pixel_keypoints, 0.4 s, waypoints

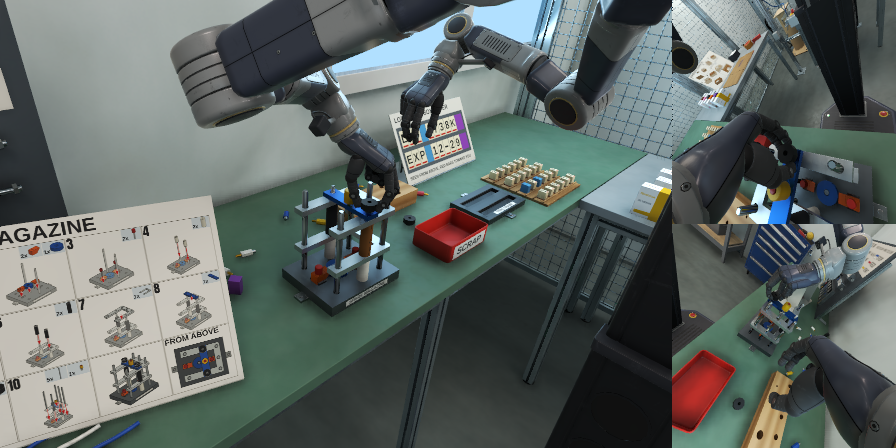R 195 -205 1041, -5 86 51, -74 31 -60, 43, tips 15 18 124, 23 75 125, 6 76 125, -10 40 66, -22 39 59. L 62 -40 855, -6 86 51, -99 -12 9, 24, tips 14 -27 124, 24 -67 125, 6 -66 125, -9 -40 58, -21 -40 53. Base. Camera 608, 5 -85 -52

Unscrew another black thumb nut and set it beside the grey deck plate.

R592286500t500500500i500500500m500501500r500501500l500500499 L538378498526471487537465511t504486496i499507498m500507498r499498498l500499499 B500500500
